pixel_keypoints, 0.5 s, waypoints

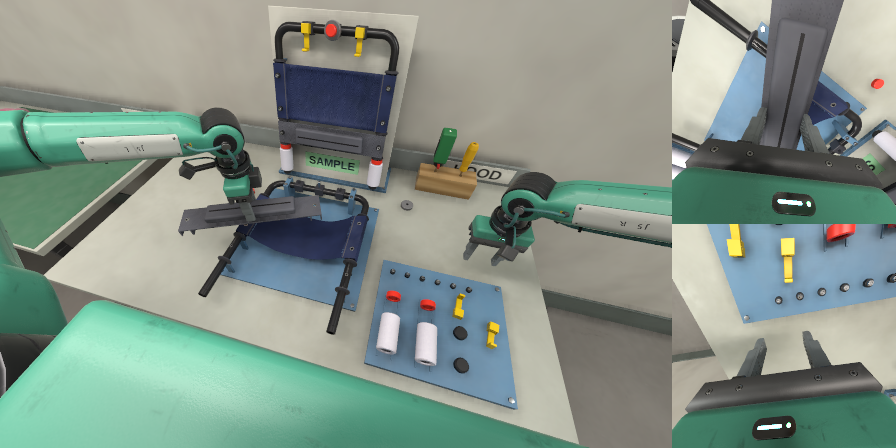R 359 83 630, 2 64 77, -96 -20 19, 54. L -214 -41 641, 0 62 78, -16 -77 61, 49. Base. Head 15 51. Camera 1450, 0 -63 -78

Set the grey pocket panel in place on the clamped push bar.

R667503500 L435475430450512436441541443 B500500500
